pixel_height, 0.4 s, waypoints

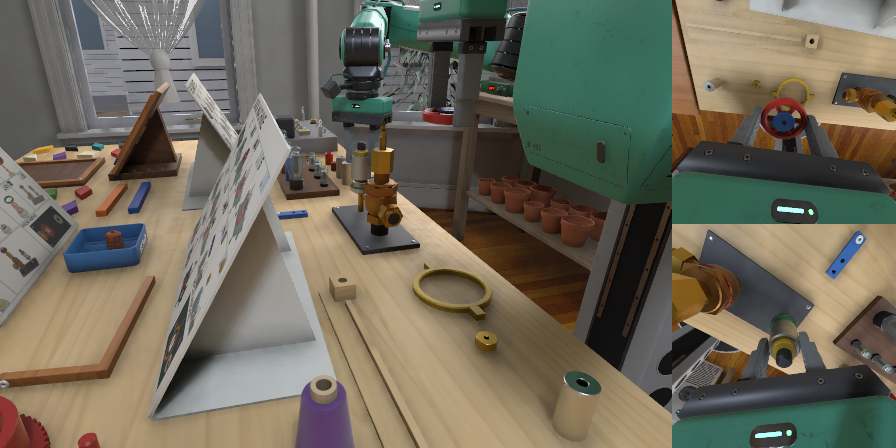R 51 218 848, 1 100 0, -85 1 52, 40. L 130 73 496, 1 100 0, -20 0 98, 59. Base. Camera 344, 0 40 92, 100 0 0

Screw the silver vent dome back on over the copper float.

R360164112500500500490 L449110272500500501490 B500500500
